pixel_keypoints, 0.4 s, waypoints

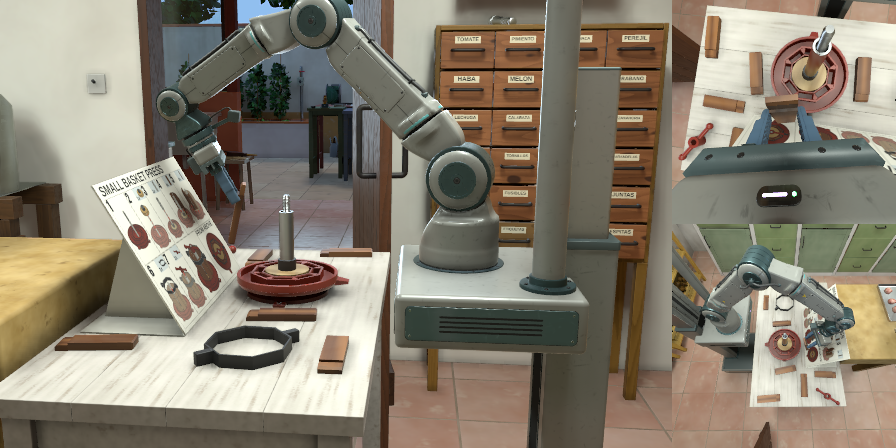R -216 -60 1528, 48 84 25, 12 22 -97, 37. Base. Camera 456, 0 -98 -21

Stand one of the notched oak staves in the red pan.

R367417489408480476402487482 B500500500
